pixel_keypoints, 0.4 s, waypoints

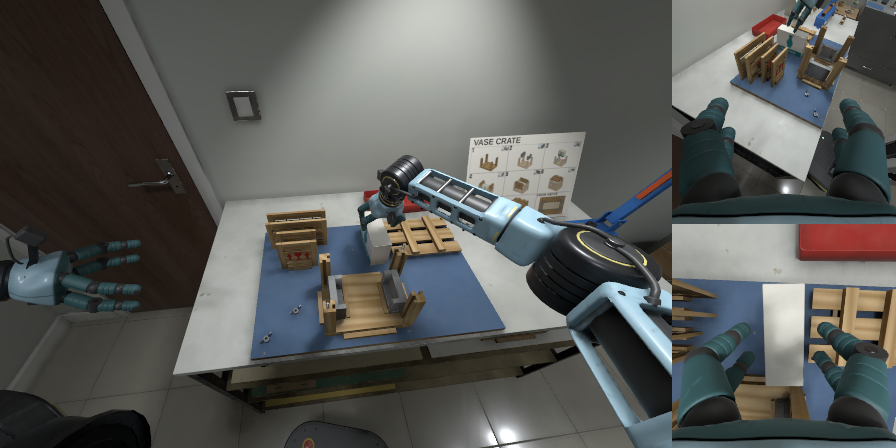R 121 -12 695, -6 39 92, 99 -11 11, 69, tips 18 -43 131, 19 43 131, -19 43 131, -19 -43 131. L -380 90 445, 76 5 65, 54 52 -66, 112, tips 19 66 131, 19 -66 131, -19 -66 131, -19 66 131. Base. Camera 643, 0 -69 -72

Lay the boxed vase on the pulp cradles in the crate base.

R547486564523512555553507556t500500500i500501500m500500500r500499500 L194580499295609499297539499 B500500500
